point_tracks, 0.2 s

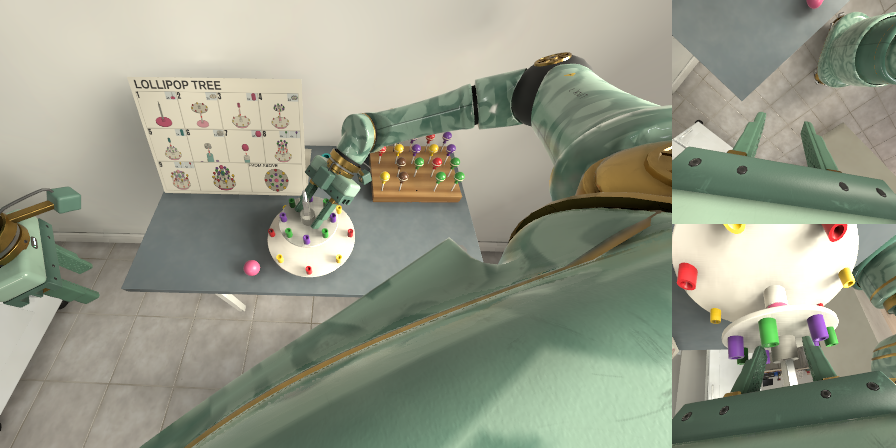R -61 -20 596, -56 76 33, 66 65 -38, 48. L -396 89 417, 0 50 86, 57 71 -42, 48. Base. Head -33 60. Camera 638, 0 -51 -86
0: (337.8, 169.8, 0.556)
1: (298.5, 204.6, 0.609)
2: (317.3, 224.0, 0.582)
10: (-1.6, 247.1, 0.313)
11: (86.2, 297.7, 0.403)
12: (78.7, 263.0, 0.431)
base: (0.000, 0.000, 0.000)
head: (-0.583, 1.040)

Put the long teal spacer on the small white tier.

0: (341.7, 165.0, 0.553)
1: (301.7, 200.4, 0.605)
2: (320.8, 219.8, 0.579)
head: (-0.580, 1.041)
